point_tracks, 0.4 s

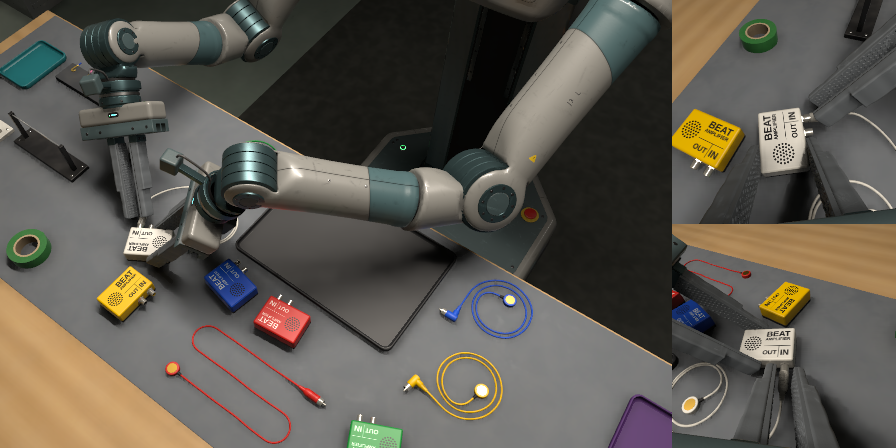R -319 -23 997, 11 98 16, -96 7 28, 18. L -276 30 975, -64 36 68, 8 -85 52, 49. Camera 863, -1 -53 -85
0: (124.8, 134.0, 0.978)
1: (147.4, 207.9, 0.992)
2: (127.0, 209.6, 1.002)
10: (196.9, 214.2, 0.893)
11: (165.1, 223.7, 0.993)
12: (155.0, 261.6, 0.957)

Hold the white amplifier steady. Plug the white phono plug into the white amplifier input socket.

0: (112.5, 88.0, 0.945)
1: (136.6, 165.0, 0.958)
2: (115.5, 167.4, 0.968)
10: (194.9, 208.8, 0.880)
11: (162.1, 221.6, 0.977)
12: (153.3, 254.3, 0.946)
